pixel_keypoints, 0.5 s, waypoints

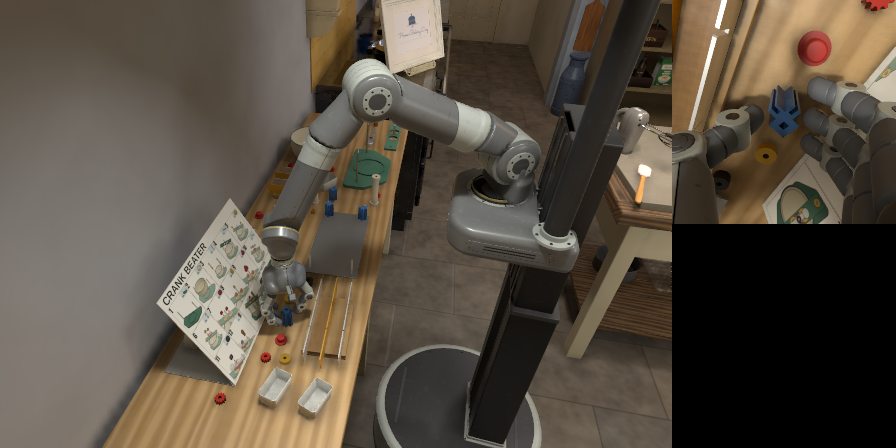R -136 236 1298, -1 79 61, -97 15 -21, 36, tips 0 -31 176, 30 29 178, 0 29 178, -30 29 178. Base. Camera 1036, 1 -79 -61

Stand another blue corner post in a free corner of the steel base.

R448583505458628503443632505t500507500i500492500m500493500r500492500
